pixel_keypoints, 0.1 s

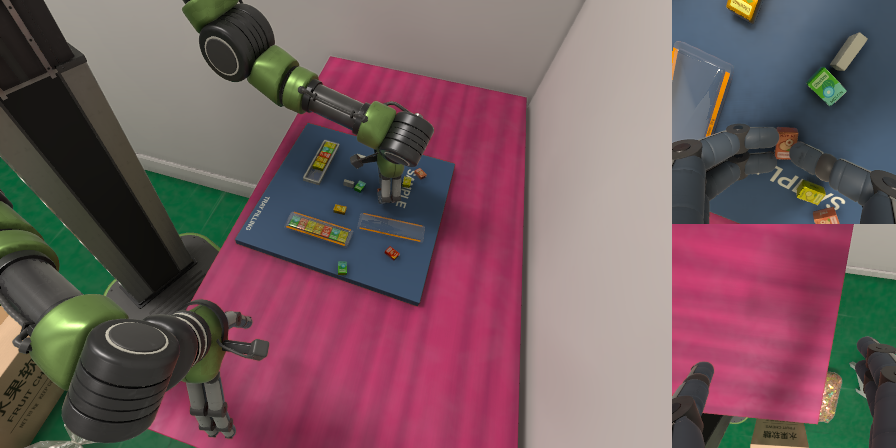R -145 208 542, 13 61 79, -8 80 -60, 126, tips 0 -75 146, 12 74 147, -12 74 147. L 111 -74 890, -2 58 81, -11 -81 58, 9, tips 0 13 128, 12 -13 130, -12 -13 130. Base. Camera 716, 4 -57 -82

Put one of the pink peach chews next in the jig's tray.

R362671500 L535373481538430477539439481t500497498i500503499m500503499 B500500500
